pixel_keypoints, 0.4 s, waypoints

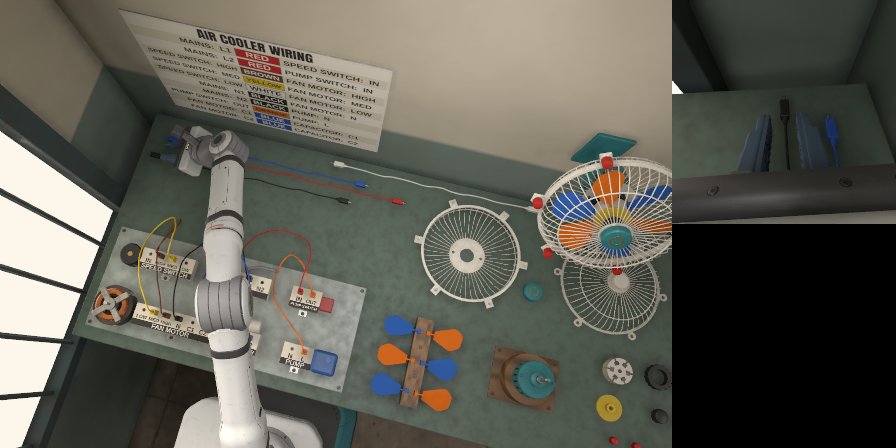R -416 -179 1288, -80 -7 60, 25 -94 22, 22. Base. Camera 1255, 0 -27 -96

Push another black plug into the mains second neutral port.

R365394520330406515336383516 B500500500
